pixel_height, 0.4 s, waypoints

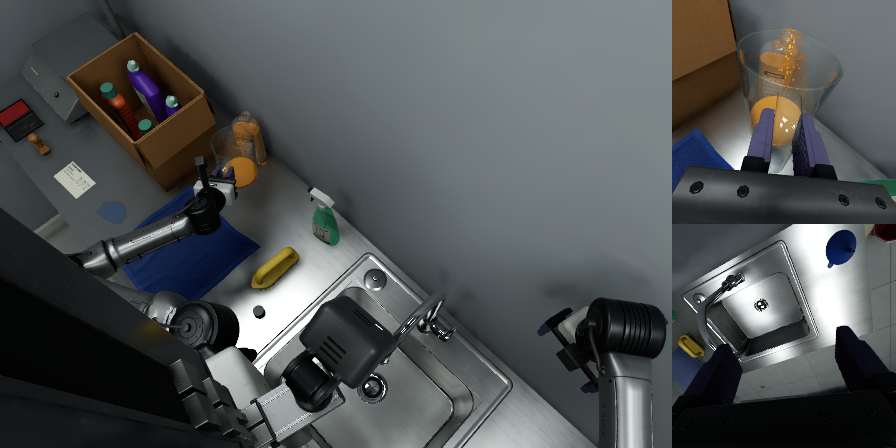R 360 836 163, 0 100 0, 51 0 -86, 94. L -321 1134 695, 13 40 91, 99 0 -15, 22. Base. Camera 1386, -2 90 43, 100 2 0

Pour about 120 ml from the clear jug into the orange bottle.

R570353550 L224173252501500500478 B500500500
